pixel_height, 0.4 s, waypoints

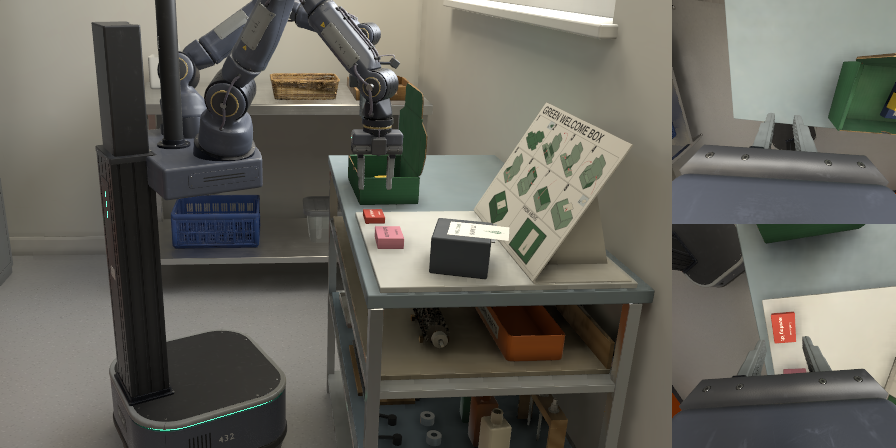R 97 454 1550, 0 100 0, 100 0 7, 52. L 89 391 2069, 0 100 0, 11 0 -99, 26. Base. Camera 554, 1 34 94, 100 -2 0

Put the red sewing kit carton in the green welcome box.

R373208039500499500515 L363112162 B500500500
